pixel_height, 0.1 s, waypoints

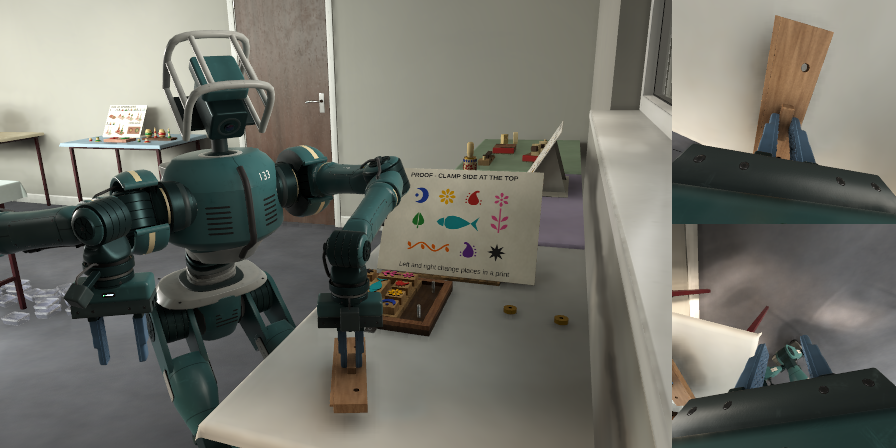R -339 413 745, -1 100 0, -99 -1 -12, 46. L 6 515 877, -1 100 0, 100 1 -3, 15. Base. Camera 580, -1 29 96, 100 4 0

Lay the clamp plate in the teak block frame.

R123352168500500500500 L383310099501516500485 B500500500
